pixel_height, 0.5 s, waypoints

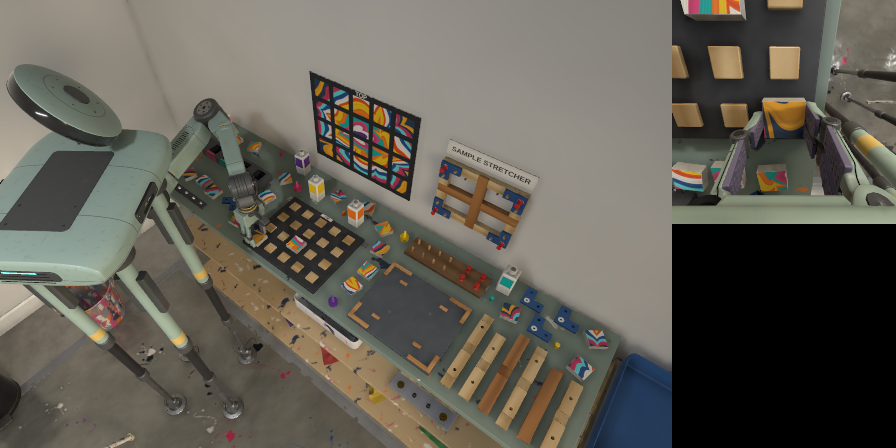R -325 1126 891, 0 100 0, -64 0 -77, 49. Base. Camera 1162, -3 77 64, 100 4 0

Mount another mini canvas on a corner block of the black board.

R256235032500500500515
